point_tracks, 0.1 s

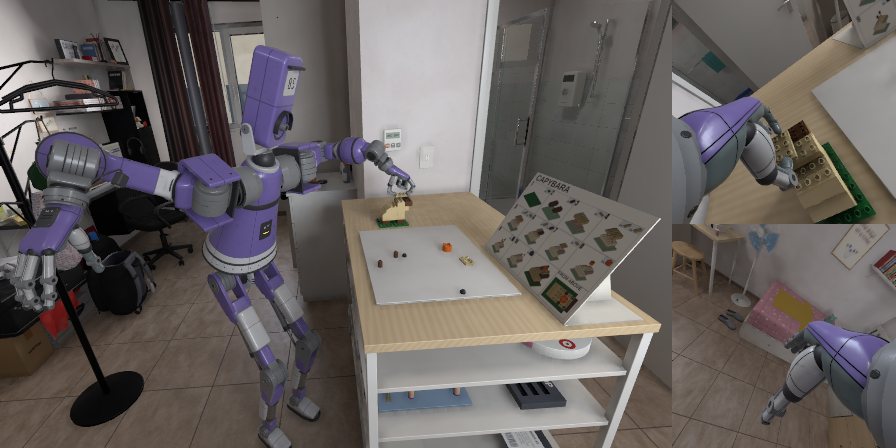R -463 105 581, 6 93 37, -7 38 -92, 96, tips 15 -12 123, 21 106 124, 4 106 125, -13 107 122. L 277 -122 1410, 6 92 38, -99 9 -5, 26, tips 16 -19 107, 17 -76 108, 6 -45 62, -10 -43 56. Base. Camera 553, -6 -92 -38
0: (46.6, 219.4, 0.536)
1: (97.0, 266.3, 0.634)
2: (43.7, 302.2, 0.527)
3: (0.015, -0.012, 0.123)
4: (0.021, 0.106, 0.124)
5: (0.004, 0.106, 0.125)
6: (-0.013, 0.107, 0.122)
10: (399.9, 167.0, 1.364)
11: (394.2, 195.1, 1.408)
12: (404.8, 194.2, 1.411)
13: (0.016, -0.019, 0.107)
14: (0.017, -0.076, 0.108)
15: (0.006, -0.045, 0.062)
16: (-0.010, -0.043, 0.056)
base: (0.000, 0.000, 0.000)

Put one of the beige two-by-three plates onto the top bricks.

0: (46.3, 219.4, 0.536)
1: (96.8, 266.3, 0.634)
2: (43.4, 302.2, 0.527)
10: (399.9, 168.1, 1.366)
11: (395.9, 196.0, 1.410)
12: (403.1, 195.4, 1.412)
13: (0.016, -0.030, 0.103)
14: (0.018, -0.063, 0.104)
